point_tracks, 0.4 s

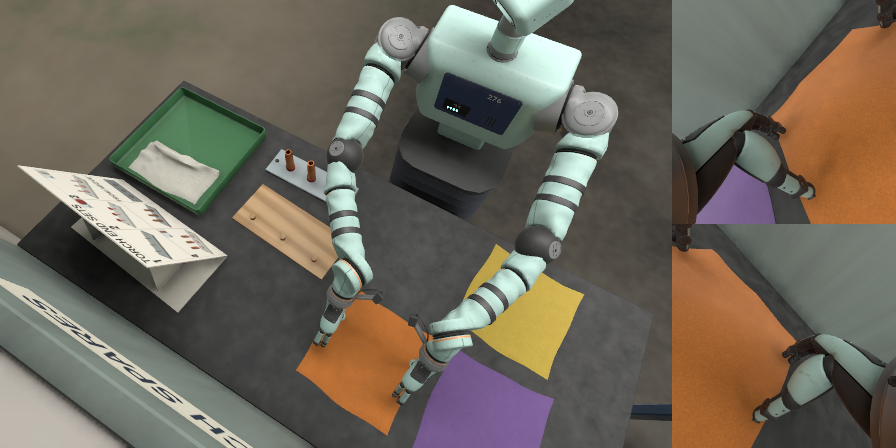R -11 262 981, -3 44 90, -55 74 -38, 75, tips 13 -4 105, 18 83 105, 3 83 105. L 167 371 933, -3 43 90, 55 -74 38, 76, tips 13 5 104, 18 -84 105, 3 -84 105. Base. Camera 1028, 2 -42 -91
0: (331.3, 316.9, 0.873)
1: (340.8, 311.7, 0.999)
2: (319.8, 343.6, 0.963)
3: (0.013, -0.004, 0.105)
4: (0.018, 0.083, 0.105)
5: (0.003, 0.083, 0.105)
10: (416.1, 374.2, 0.825)
11: (414.6, 360.8, 0.951)
12: (395.2, 396.6, 0.915)
13: (0.013, 0.005, 0.104)
14: (0.018, -0.084, 0.105)
15: (0.003, -0.084, 0.105)
base: (0.000, 0.000, 0.000)

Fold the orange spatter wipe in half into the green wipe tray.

0: (331.2, 318.9, 0.888)
1: (340.5, 313.9, 1.014)
2: (319.8, 345.3, 0.978)
5: (0.003, 0.084, 0.105)
10: (414.2, 375.1, 0.841)
11: (413.0, 362.0, 0.967)
12: (393.8, 397.3, 0.931)
13: (0.013, 0.005, 0.105)
14: (0.018, -0.083, 0.105)
